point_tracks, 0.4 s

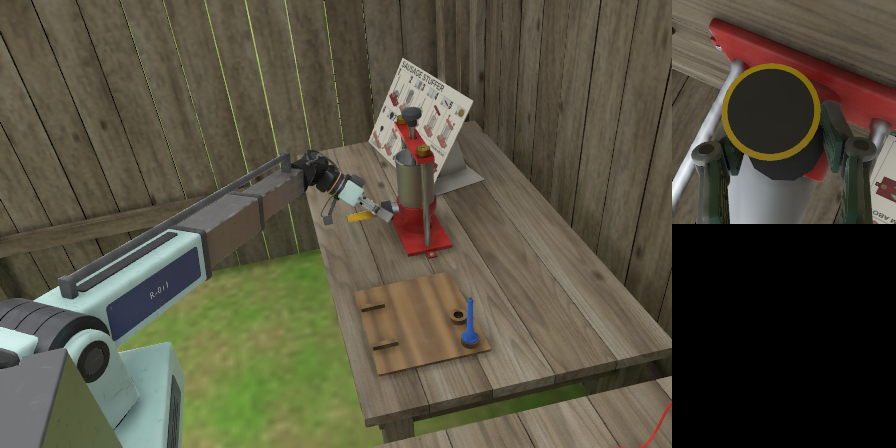R 127 -25 1523, 84 52 17, -10 -15 98, 51. Base. Camera 936, -13 -81 -57
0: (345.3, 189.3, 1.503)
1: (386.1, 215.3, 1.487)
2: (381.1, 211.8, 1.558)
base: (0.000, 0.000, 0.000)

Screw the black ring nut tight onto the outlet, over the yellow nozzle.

0: (350.1, 200.4, 1.452)
1: (386.1, 221.5, 1.511)
2: (380.1, 202.7, 1.545)
